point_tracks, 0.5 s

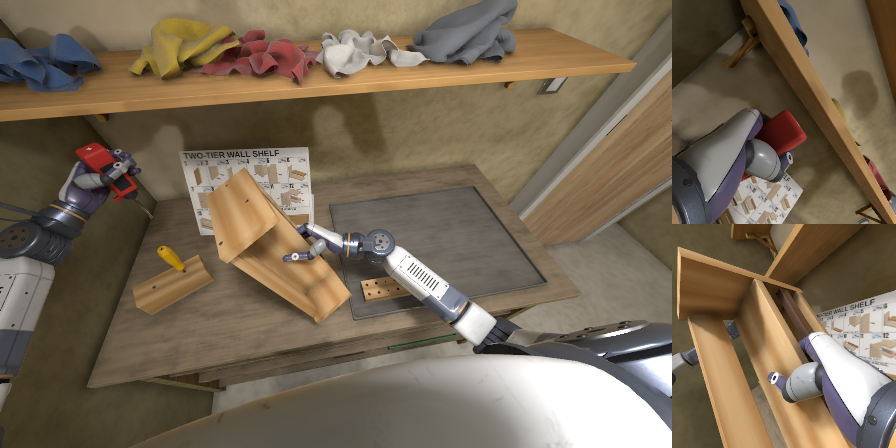R -118 71 572, -84 53 -6, -53 -83 15, 3, tips 27 37 122, 19 60 126, 4 50 123, -12 47 118, -26 55 108. L -450 -140 522, 82 -51 26, 57 70 -43, 0, tips 18 -40 119, 20 -53 120, 6 -43 118, -11 -42 111, -28 -61 110. Base. Head -14 52. Camera 736, 0 -61 -79
0: (327.9, 226.1, 0.578)
1: (287.7, 257.1, 0.570)
2: (282.8, 248.8, 0.573)
3: (0.027, 0.037, 0.122)
4: (0.019, 0.060, 0.126)
5: (0.004, 0.050, 0.123)
6: (-0.012, 0.047, 0.118)
7: (-0.026, 0.055, 0.108)
10: (66.6, 184.5, 0.491)
11: (128.7, 161.2, 0.518)
12: (126.9, 155.9, 0.526)
13: (0.018, -0.040, 0.119)
14: (0.020, -0.053, 0.120)
15: (0.006, -0.043, 0.118)
16: (-0.011, -0.042, 0.111)
17: (-0.028, -0.061, 0.110)
base: (0.000, 0.000, 0.000)
head: (-0.243, 0.908)

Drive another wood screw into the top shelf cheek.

0: (331.8, 237.2, 0.535)
1: (287.8, 259.5, 0.564)
2: (284.4, 251.7, 0.563)
3: (0.018, 0.085, 0.088)
4: (0.018, 0.022, 0.103)
5: (0.004, 0.045, 0.120)
7: (-0.027, 0.054, 0.109)
10: (65.6, 184.4, 0.489)
11: (128.3, 161.2, 0.516)
12: (126.4, 155.8, 0.524)
13: (0.020, -0.079, 0.094)
14: (0.020, -0.034, 0.112)
15: (0.005, -0.040, 0.117)
16: (-0.011, -0.041, 0.110)
17: (-0.023, -0.057, 0.109)
head: (-0.241, 0.908)
